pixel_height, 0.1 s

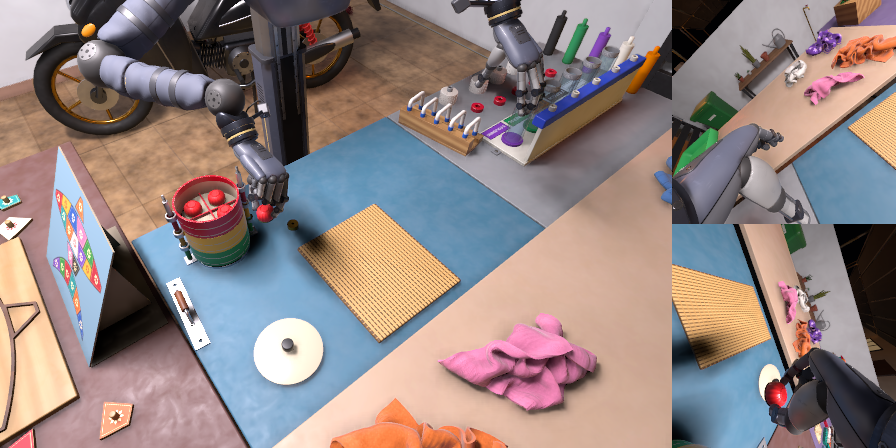R -137 621 566, -16 90 -40, 88 -6 -48, 18, tips 16 23 124, 15 67 125, 7 44 66, -10 42 59, -22 41 53. L 341 475 747, 0 100 0, -56 0 83, 96, tips 15 12 123, 21 -106 124, 4 -106 125, -13 -107 122, -28 -104 102. Base. Camera 818, 1 76 65, 100 -1 0

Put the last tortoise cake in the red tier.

R250202209501493500485t500504499i501495499m500500501r500499501l501499501 L500095343500500500500 B500500500
